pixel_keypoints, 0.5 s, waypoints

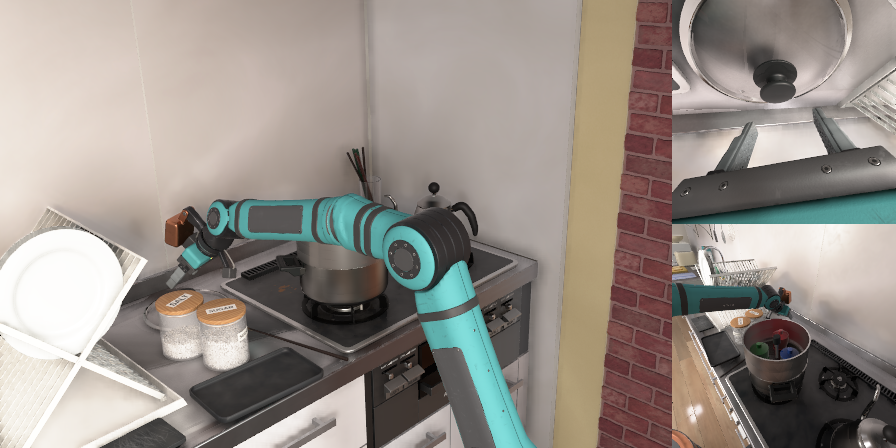R -360 121 1817, -58 59 57, -45 35 -82, 72. Camera 1711, -5 -93 -37

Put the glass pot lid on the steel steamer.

R374560511
